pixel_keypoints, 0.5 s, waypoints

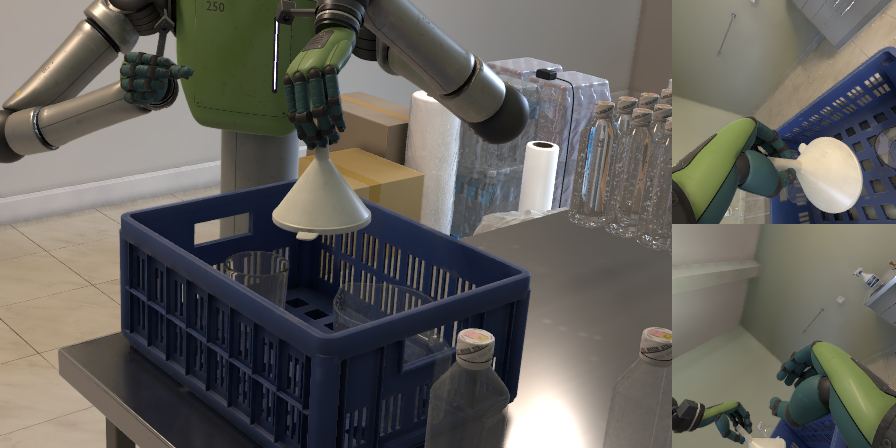R -236 -226 1526, 69 12 -71, -71 -9 -70, 24, tips 15 27 124, 21 66 125, 4 66 125, -13 68 121, -27 69 109. L -20 -113 1347, 18 97 15, 58 -23 79, 11, tips 15 -35 124, 20 -61 126, 3 -61 125, -13 -55 122, -28 -57 110. Camera 692, 6 -94 -35

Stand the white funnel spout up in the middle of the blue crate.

R294266500352272501325263499t500500500i500500500m500500500r500500500l500500500 L471398524488530523479535529t502482494i499512496m501507497r500500500l500500500
